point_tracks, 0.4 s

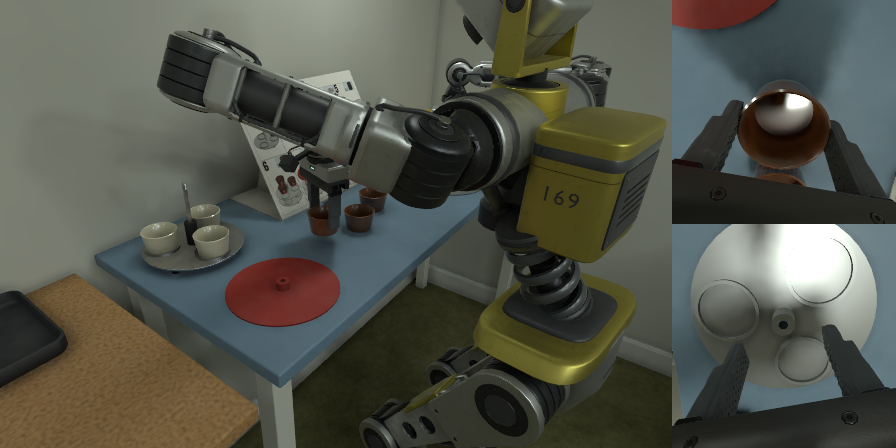R 302 -186 1189, 1 89 46, -95 -14 28, 62. L -24 -17 901, 0 89 46, -53 -39 75, 66. Base. Camera 463, 0 -89 -46
0: (453.6, 107.8, 1.134)
1: (464.3, 154.7, 1.177)
2: (432.8, 151.8, 1.200)
10: (322.0, 157.7, 0.846)
11: (312.5, 206.6, 0.934)
12: (334.3, 222.8, 0.869)
base: (0.000, 0.000, 0.000)

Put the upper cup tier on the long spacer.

0: (453.0, 114.2, 1.139)
1: (462.8, 160.5, 1.184)
2: (433.0, 157.5, 1.206)
10: (320.5, 138.7, 0.823)
11: (311.6, 191.1, 0.909)
12: (332.5, 205.8, 0.847)
